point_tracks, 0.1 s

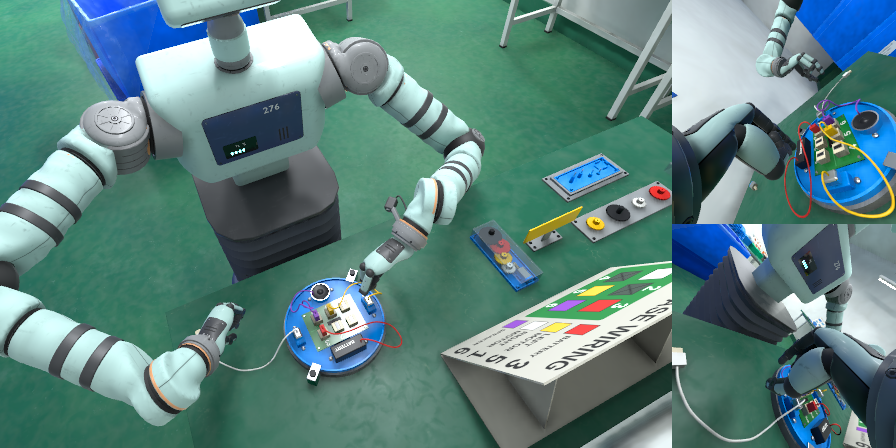R -181 184 739, 18 33 93, 27 -92 27, 14, tips 12 21 104, 13 58 105, 5 37 62. L 55 122 745, -23 80 55, 67 -28 68, 0, tips 18 -37 67, 15 -38 104, 5 -37 63. Base. Camera 771, -6 -62 -78
0: (202.6, 317.5, 0.628)
1: (231.3, 334.4, 0.735)
2: (237.8, 315.7, 0.744)
3: (0.012, 0.021, 0.104)
4: (0.013, 0.058, 0.105)
5: (0.005, 0.037, 0.062)
10: (384.7, 238.6, 0.678)
11: (368.5, 287.9, 0.752)
12: (361.6, 292.2, 0.738)
13: (0.018, -0.037, 0.067)
14: (0.015, -0.038, 0.104)
15: (0.005, -0.037, 0.063)
base: (0.000, 0.000, 0.000)

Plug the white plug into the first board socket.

0: (200.0, 325.3, 0.626)
1: (216.1, 336.9, 0.736)
2: (226.5, 319.5, 0.745)
3: (0.013, 0.020, 0.105)
10: (393.8, 236.5, 0.678)
11: (376.8, 286.0, 0.751)
12: (370.0, 290.3, 0.738)
13: (0.018, -0.037, 0.068)
14: (0.015, -0.040, 0.104)
